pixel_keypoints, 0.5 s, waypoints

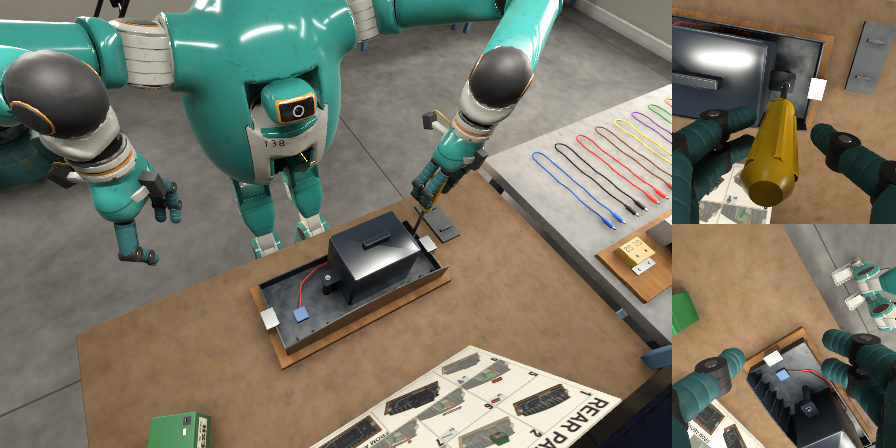R -260 15 492, -6 55 83, 4 -83 56, 55, tips 0 -37 146, 12 35 147, -12 35 147. L 186 -58 625, -11 56 82, 82 -41 39, 38, tips 0 28 145, 12 -27 147, -12 -27 146. Base. Camera 742, 6 -55 -83

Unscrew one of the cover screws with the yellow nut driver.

R285433500315550497333481502t500500500i500500500m500500500 L622385490612464469581443524t500500500i500499500m500500500 B500500500
